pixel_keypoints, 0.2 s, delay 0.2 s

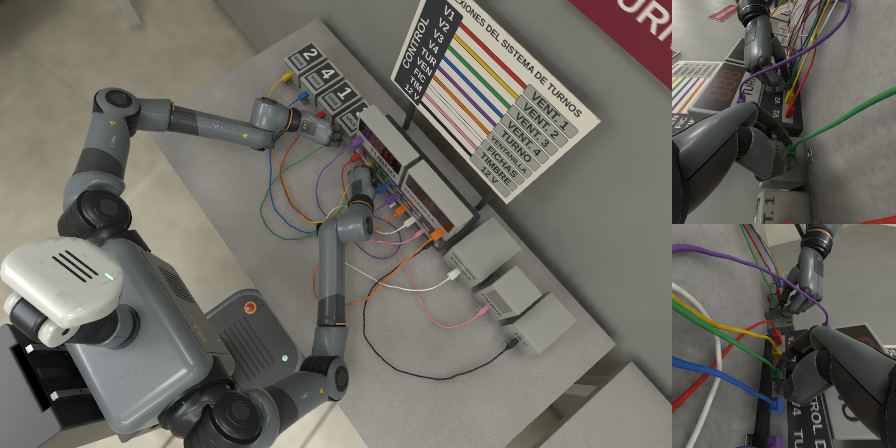R 100 -126 1210, 54 -22 81, -39 -92 0, 3, tips 15 33 122, 25 61 124, 6 45 63, -14 43 56. L 0 -254 1252, 55 -16 82, -77 -48 43, 3, tips 14 -33 123, 25 -60 124, 6 -45 63, -14 -43 56. Base. Camera 1982, 0 -30 -95

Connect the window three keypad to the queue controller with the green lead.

R507440467532438469528421469t501490501i501507501m500499506r500498506 L466361468488359472497365468t503510500i501491500m500500506r500501505 B500500500
